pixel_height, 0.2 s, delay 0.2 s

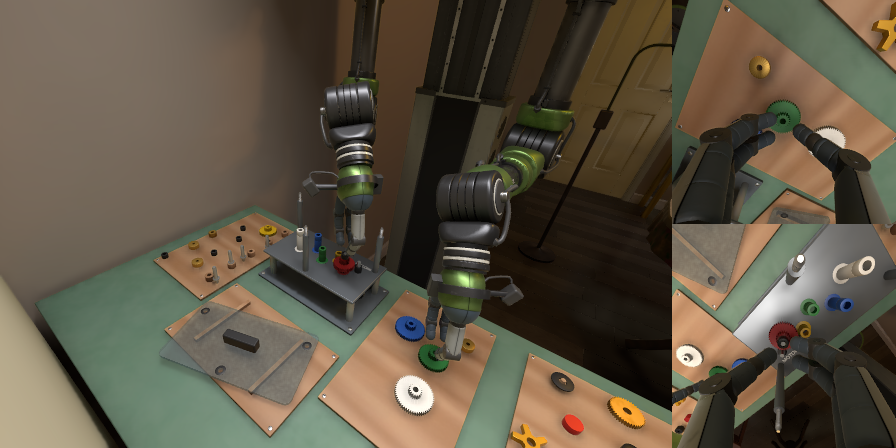R 43 329 462, -1 100 0, -22 0 98, 15, tips 0 -16 145, 12 15 146, -12 15 147. L 191 411 317, 0 100 1, -14 1 -99, 18, tips 0 18 145, 12 -16 146, -12 -16 146. Base. Camera 459, 3 53 85, 100 -6 0

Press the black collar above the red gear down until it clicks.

R348243129500500499492t500504500i500496500m500495500 L439341048500500500501t500500500i500500500m500500500
